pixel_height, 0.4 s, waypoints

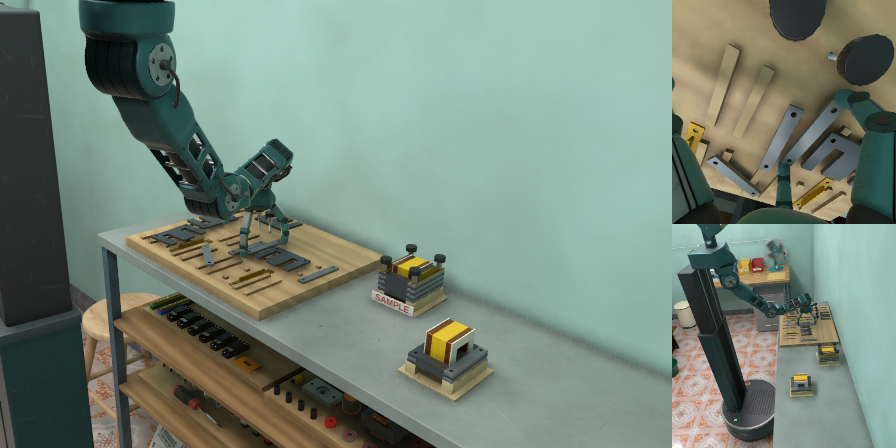R -171 624 1468, 0 100 0, 73 1 -68, 148, tips 0 -116 131, 63 36 152, -63 36 152. Base. Camera 665, 2 36 93, 100 -5 0

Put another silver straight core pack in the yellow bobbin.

R255236052500499500495t500499500i489494502m511494502 B500500500
